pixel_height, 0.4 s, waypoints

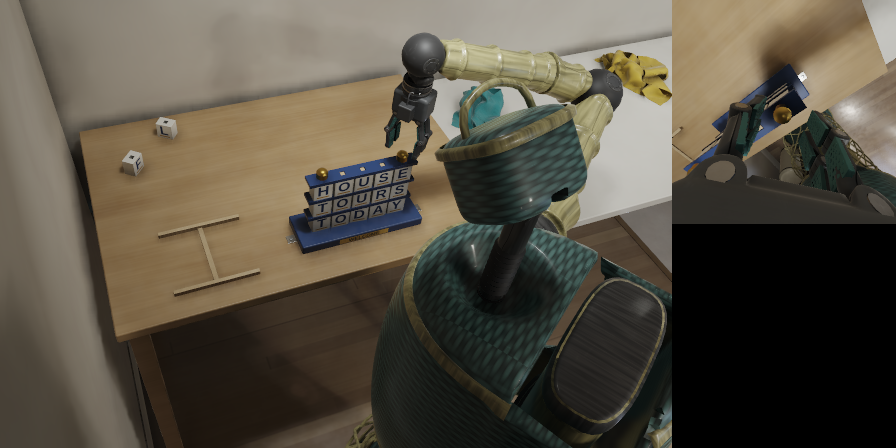R 220 933 1093, 0 100 0, 85 0 -52, 56. Base. Camera 1178, 5 75 67, 100 -6 0

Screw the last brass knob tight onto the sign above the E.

R421115320500500500500 B500500500
